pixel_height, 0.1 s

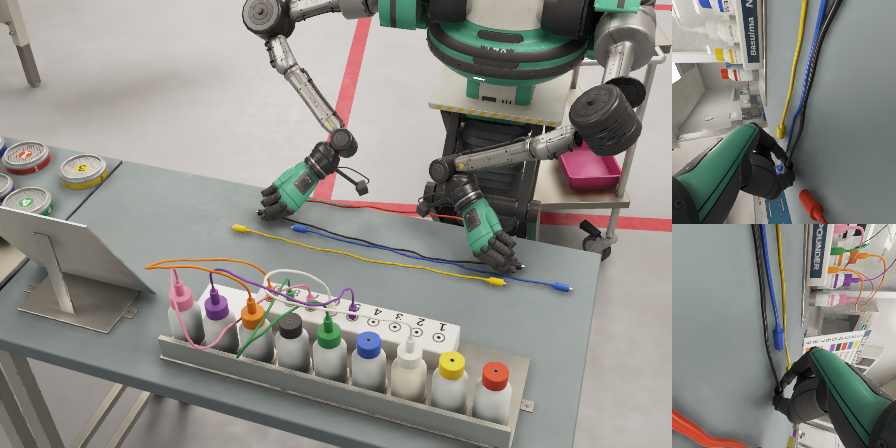R -180 1059 1314, -73 64 24, -32 0 -95, 2, tips 15 34 124, 16 58 126, 6 44 70, -10 40 62, -21 39 56. L 307 1058 1136, 75 64 -16, 21 0 98, 2, tips 15 -35 124, 16 -60 125, 7 -44 71, -10 -40 63, -21 -39 57. Base. Camera 1072, -2 64 77, 100 3 0

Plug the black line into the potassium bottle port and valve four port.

R268205029500500500499t501511497i502488496m500500497r500500497l501501499 L509255029500500500499t501494498i501506498m500500498r500500498l500500498 B500500500
